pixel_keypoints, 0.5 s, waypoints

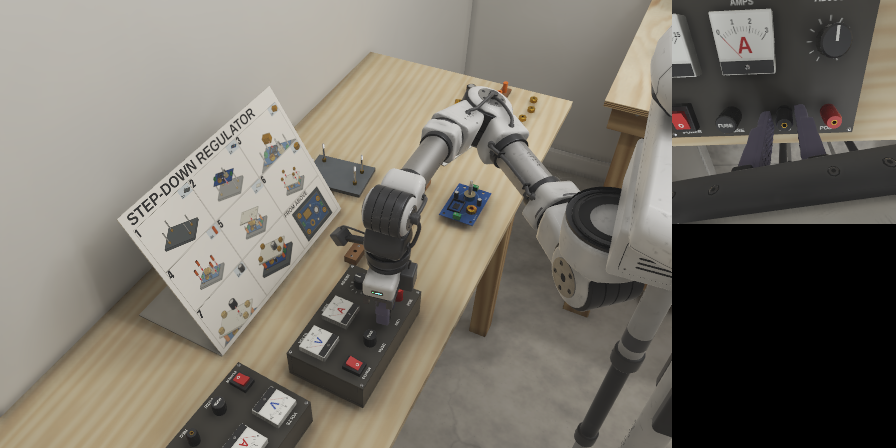R 83 143 1066, 3 72 69, 32 -66 68, 24. Base. Camera 930, -4 -72 -70

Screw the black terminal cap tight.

R550553499548633507548619492 B500500500
